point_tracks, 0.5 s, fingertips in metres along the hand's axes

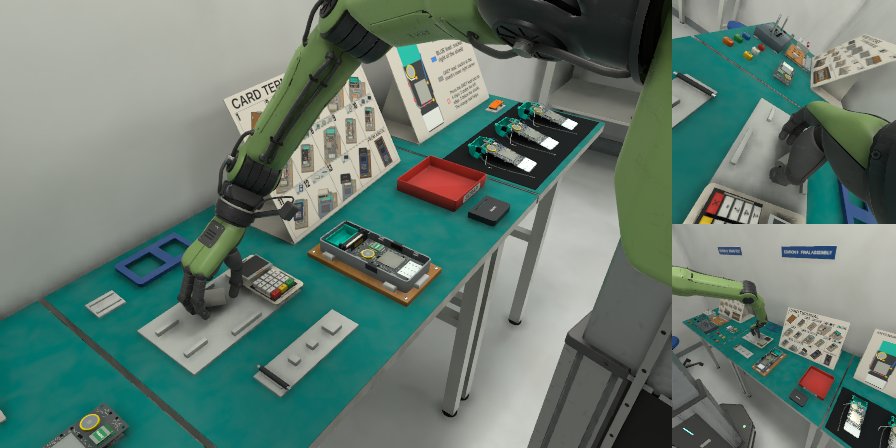R -193 125 863, -2 82 57, -69 40 -61, 46, tips 15 16 124, 24 77 125, 6 77 125, -10 40 66. Base. Camera 1443, 0 -82 -57
0: (208.7, 240.3, 0.795)
1: (233.2, 289.8, 0.883)
2: (200.1, 309.4, 0.843)
3 thumb: (0.015, 0.016, 0.124)
4 index: (0.024, 0.077, 0.125)
5 middle: (0.006, 0.077, 0.125)
6 ring: (-0.010, 0.040, 0.066)
base: (0.000, 0.000, 0.000)

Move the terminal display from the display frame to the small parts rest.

0: (203.9, 211.7, 0.765)
1: (229.7, 265.9, 0.853)
2: (195.3, 285.0, 0.813)
4 index: (0.023, 0.077, 0.125)
